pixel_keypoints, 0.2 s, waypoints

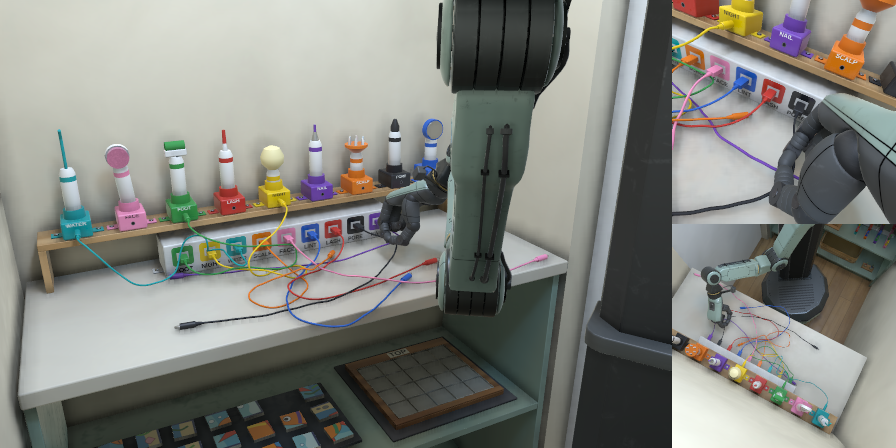R 120 44 1290, -28 94 17, -48 -30 82, 0, tips 23 47 129, 25 61 132, 8 54 75, -13 52 67. Base. Camera 533, -2 -94 -35

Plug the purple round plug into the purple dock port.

R579448503565528503560523503t501512494i503487491m500500500r500500500 B500500500
